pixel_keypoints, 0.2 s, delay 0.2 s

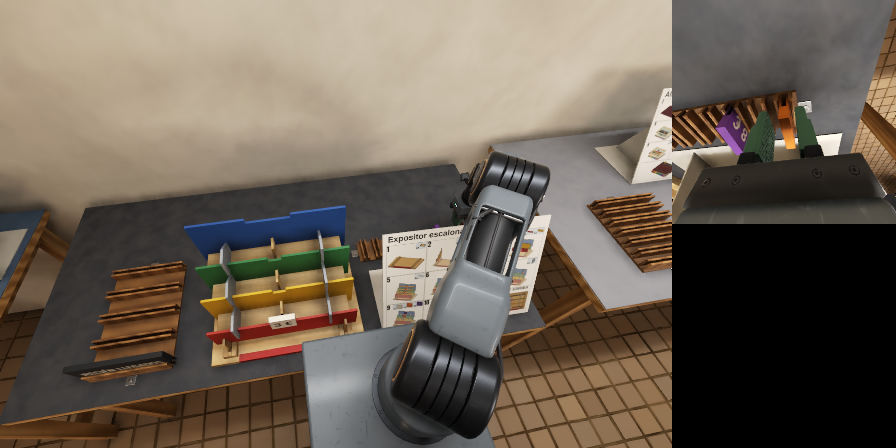R 402 -12 965, 0 58 81, 99 -13 9, 28. Base. Camera 848, 0 -58 -81

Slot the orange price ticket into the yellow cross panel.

R635465525615501522628498522 B500500500
